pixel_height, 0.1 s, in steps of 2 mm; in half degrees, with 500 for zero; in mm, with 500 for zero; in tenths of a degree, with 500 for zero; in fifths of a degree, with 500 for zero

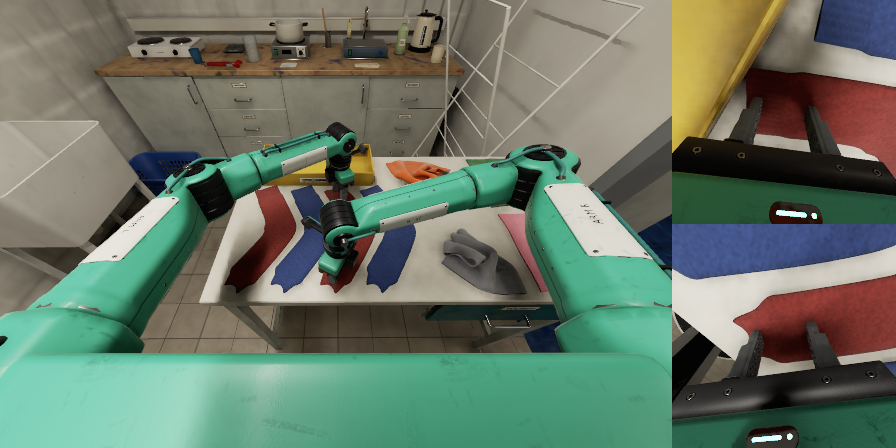R 5 551 273, 0 100 1, 46 -1 89, 50. L 12 551 567, 0 100 0, 44 0 -90, 50. Base. Head 0 52. Camera 1425, 0 79 62, 100 0 0

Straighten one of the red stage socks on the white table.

R337270436500500500500 L338194435500500500500 B500500500 E500500
